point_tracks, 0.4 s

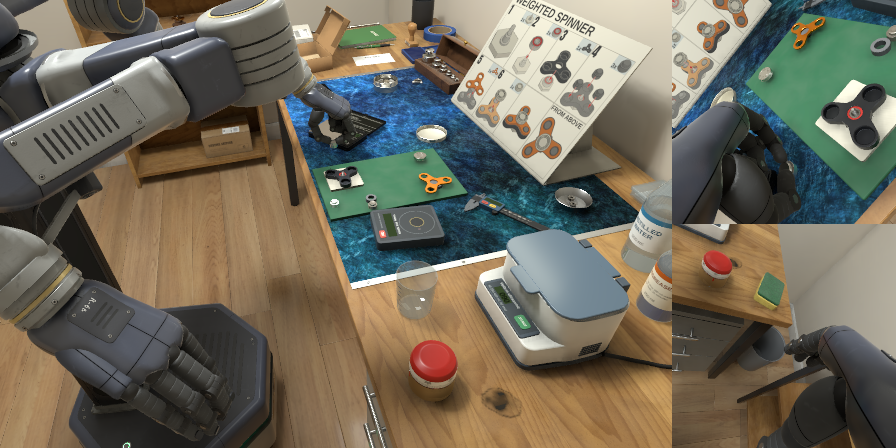R -164 157 457, 5 76 65, 96 14 -23, 96, tips 15 -12 123, 21 106 124, 4 106 125, -13 107 122, -28 104 102. L -4 -181 1062, 5 76 65, -99 -1 10, 2, tips 18 -34 106, 19 -58 108, 7 -45 64, -10 -42 58, -22 -41 52. Base. Camera 594, -5 -76 -65
0: (125.1, 304.3, 0.379)
1: (115.4, 371.7, 0.471)
2: (220.6, 397.1, 0.444)
3: (0.015, -0.012, 0.123)
4: (0.021, 0.106, 0.124)
5: (0.004, 0.106, 0.125)
6: (-0.013, 0.107, 0.122)
7: (-0.028, 0.104, 0.102)
10: (330.2, 93.4, 0.985)
11: (328.6, 143.2, 1.063)
12: (338.1, 143.2, 1.061)
13: (0.018, -0.034, 0.106)
14: (0.019, -0.058, 0.108)
15: (0.007, -0.045, 0.064)
16: (-0.010, -0.042, 0.058)
17: (-0.022, -0.041, 0.052)
base: (0.000, 0.000, 0.000)

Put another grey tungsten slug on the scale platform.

0: (125.0, 304.1, 0.379)
1: (115.4, 371.5, 0.471)
2: (220.6, 396.9, 0.444)
10: (317.6, 77.8, 1.050)
11: (316.8, 125.8, 1.129)
12: (325.1, 125.9, 1.127)
13: (0.019, -0.039, 0.104)
14: (0.019, -0.054, 0.106)
16: (-0.010, -0.041, 0.058)
17: (-0.021, -0.040, 0.052)
